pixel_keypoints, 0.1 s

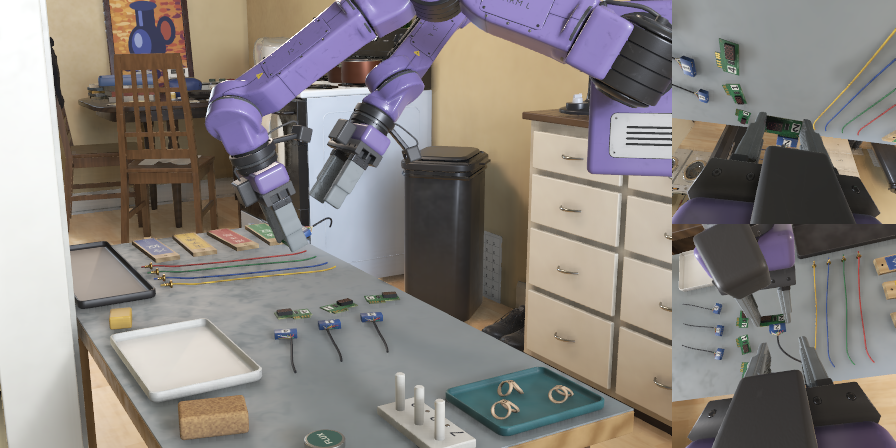R -14 -45 1341, -52 85 -9, -46 -19 87, 42. L -71 19 1304, 36 86 36, -40 -21 89, 49. Camera 411, -2 -97 -23

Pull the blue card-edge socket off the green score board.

R525372501494471497474461496 L427414501448508501466520511
